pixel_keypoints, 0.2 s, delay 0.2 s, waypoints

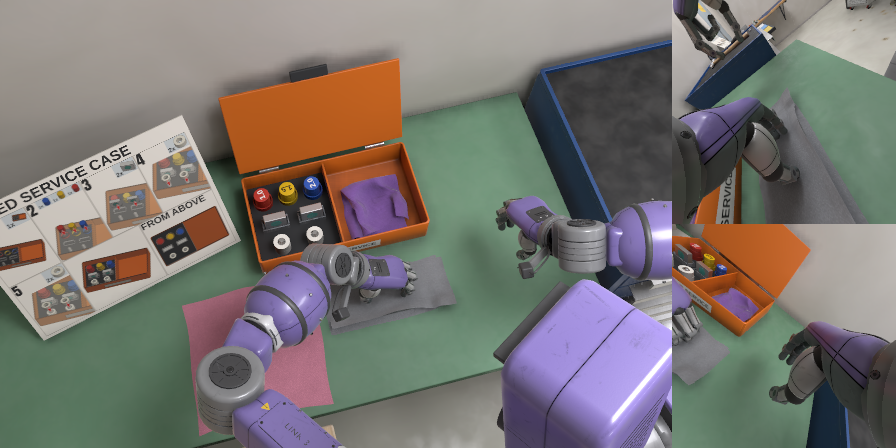R 319 26 1250, 2 40 92, -33 -86 38, 45, tips 15 17 124, 23 77 125, 6 77 125, -10 40 66. L 96 136 1347, 3 41 91, -97 24 -7, 56, tips 15 -11 124, 21 -82 125, 4 -82 125, -13 -83 122. Base. Camera 1300, -3 -41 -91

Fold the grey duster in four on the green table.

R691479500683544500668497500t500500500i500500500m500500500r500500500 L551572502532610502565598502t500494500i500505500m500505500r500505500 B500500500
